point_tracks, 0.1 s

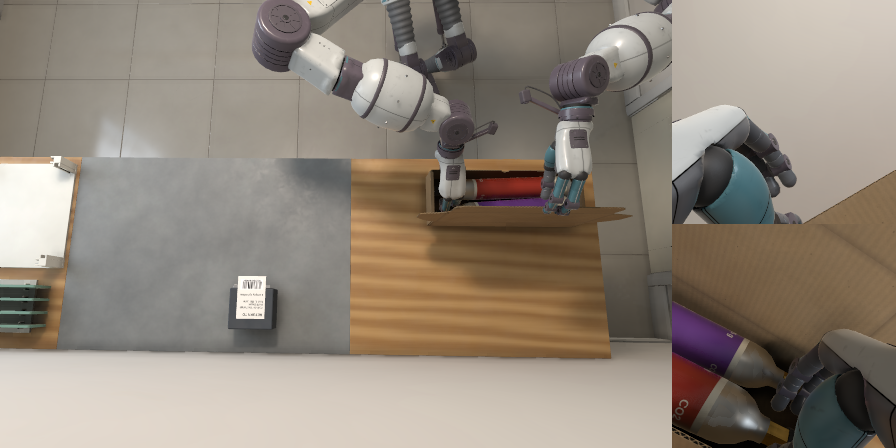R 317 -97 1208, 7 13 99, -2 99 -13, 39, tips 21 27 153, 34 82 155, 9 91 154. L 471 -54 931, 0 74 68, 3 -68 74, 28, tips 21 -34 153, 33 -82 155, 9 -82 155. Base. Camera 1234, -2 -19 -98
0: (454.9, 179.1, 1.089)
1: (446.2, 178.7, 1.211)
2: (446.4, 199.0, 1.204)
3: (0.021, 0.027, 0.153)
4: (0.034, 0.082, 0.155)
5: (0.009, 0.091, 0.154)
10: (570.0, 152.0, 0.850)
11: (546.1, 191.7, 0.948)
12: (553.5, 205.5, 0.913)
13: (0.021, -0.034, 0.153)
14: (0.033, -0.082, 0.155)
15: (0.009, -0.082, 0.155)
base: (0.000, 0.000, 0.000)

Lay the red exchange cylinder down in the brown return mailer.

0: (455.9, 174.2, 1.060)
1: (446.8, 174.8, 1.183)
2: (447.0, 194.2, 1.176)
3: (0.021, 0.029, 0.153)
4: (0.033, 0.082, 0.155)
5: (0.009, 0.084, 0.154)
10: (569.5, 152.2, 0.850)
11: (546.0, 192.4, 0.948)
12: (553.5, 206.0, 0.913)
13: (0.022, -0.034, 0.153)
